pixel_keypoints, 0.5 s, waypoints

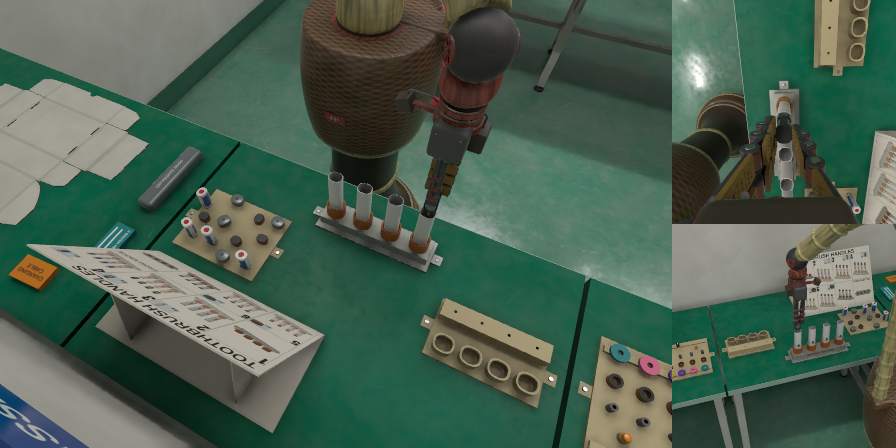R 175 -59 706, 2 54 84, -45 76 -47, 19. Base. Camera 787, -2 -55 -84

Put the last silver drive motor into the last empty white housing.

R613378511600442505594459512 B500500500
